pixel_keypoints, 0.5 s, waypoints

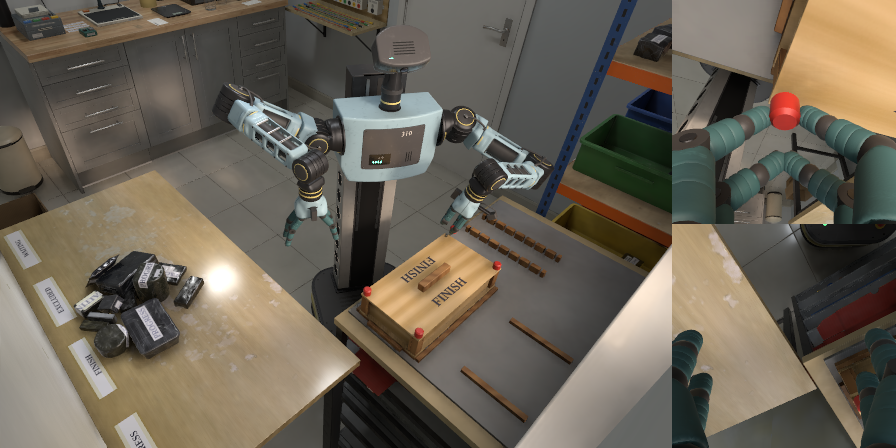R -68 28 1255, -3 75 66, 97 -12 19, 112, tips 19 -66 131, 19 66 131, -19 66 131, -19 -66 131. L 342 1 1398, -33 60 73, -47 57 -68, 15, tips 19 16 129, 19 -15 130, -19 -5 127, -19 5 127. Base. Camera 1850, 3 -76 -65

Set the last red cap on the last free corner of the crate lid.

R474462500 L626459503605498508608493501t500477489i500537477m500525482r500475483 B500500500
